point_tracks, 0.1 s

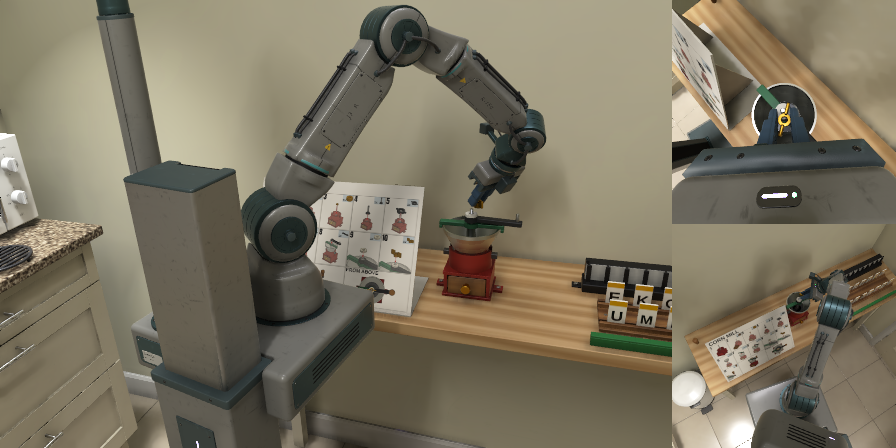R 325 -57 1326, -24 57 78, 85 -26 45, 17. Base. Camera 727, -6 -92 -39
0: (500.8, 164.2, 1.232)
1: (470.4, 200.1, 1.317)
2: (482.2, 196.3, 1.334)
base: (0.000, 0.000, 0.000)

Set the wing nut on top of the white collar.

0: (499.0, 164.2, 1.236)
1: (471.5, 199.1, 1.326)
2: (478.1, 197.0, 1.335)
